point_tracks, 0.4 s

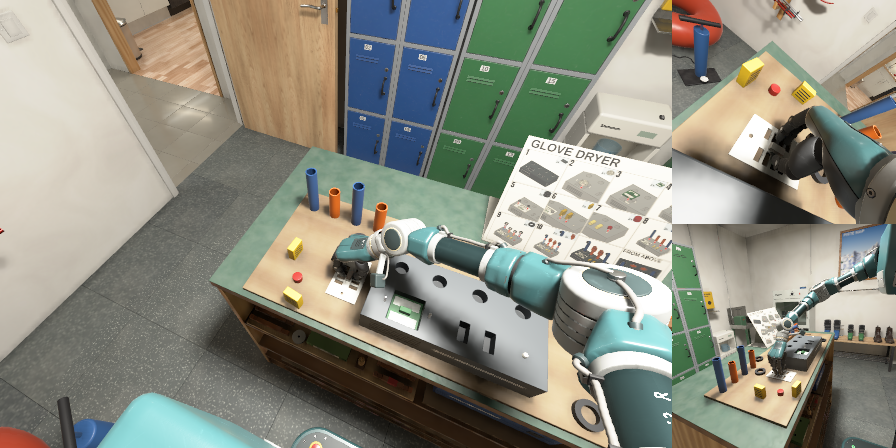R 36 124 780, 0 62 78, -91 -31 25, 23, tips 15 28 124, 23 65 126, 6 66 125, -10 40 66, -21 39 60. Base. Camera 732, 0 -62 -79
0: (350.8, 245.1, 0.687)
1: (356.8, 274.5, 0.775)
2: (341.4, 268.6, 0.786)
3: (0.015, 0.028, 0.124)
4: (0.023, 0.065, 0.126)
5: (0.006, 0.066, 0.125)
6: (-0.010, 0.040, 0.066)
7: (-0.021, 0.039, 0.060)
base: (0.000, 0.000, 0.000)

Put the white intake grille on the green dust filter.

0: (350.8, 247.0, 0.691)
1: (353.9, 274.9, 0.781)
2: (344.5, 271.3, 0.788)
3: (0.015, 0.036, 0.125)
4: (0.023, 0.055, 0.126)
5: (0.006, 0.057, 0.126)
